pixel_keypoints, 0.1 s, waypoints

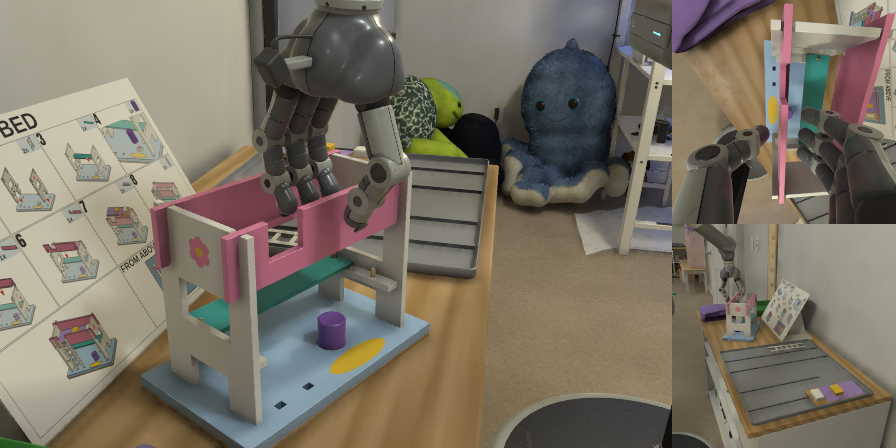R -3 -27 630, -8 89 45, -74 -35 58, 39, tips 0 -32 176, 30 31 178, 0 30 178, -30 31 178. Base. Camera 429, 1 -92 -39

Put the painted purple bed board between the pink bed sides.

R505245487521448486472417490t500498500i500502500m500501500r500502500 B500500500
